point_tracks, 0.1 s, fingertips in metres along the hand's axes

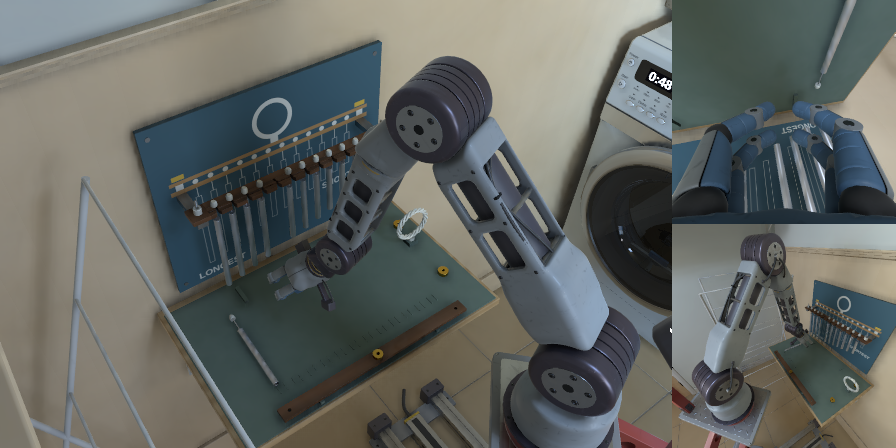R -100 123 1343, -45 33 83, -79 28 -55, 18, tips 19 -17 146, 18 18 146, -18 17 146, -18 -17 146. Base. Camera 1165, -1 -70 -71
0: (311.2, 266.2, 1.243)
1: (294.3, 279.2, 1.353)
2: (278.9, 285.3, 1.332)
3 thumb: (0.019, -0.017, 0.146)
4 index: (0.018, 0.018, 0.146)
5 middle: (-0.018, 0.017, 0.146)
6 ring: (-0.018, -0.017, 0.146)
base: (0.000, 0.000, 0.000)

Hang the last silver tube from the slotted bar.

0: (288.6, 277.1, 1.242)
1: (282.4, 300.3, 1.348)
2: (266.4, 306.7, 1.329)
